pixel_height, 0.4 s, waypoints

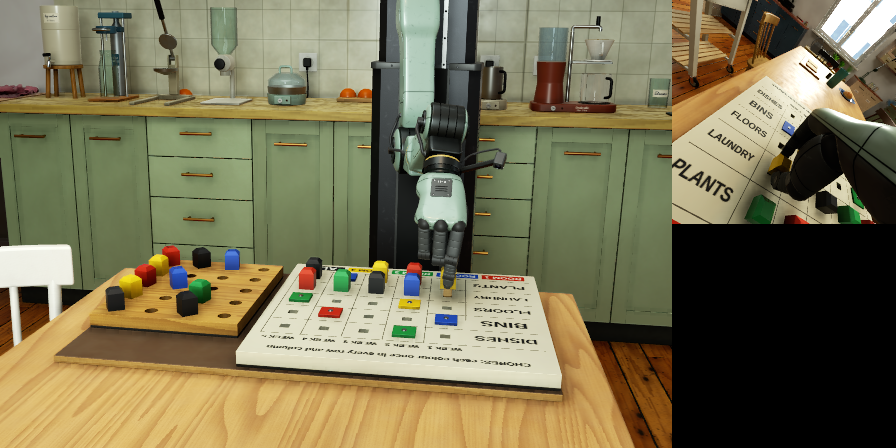R 187 391 1210, 0 100 1, -18 1 -98, 10, tips 19 36 148, 21 74 150, 9 54 76, -13 51 67. Camera 463, 0 25 97, 100 -1 0

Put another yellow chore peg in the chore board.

R447279063500500500490t502515496i502486495m500499501r500500500
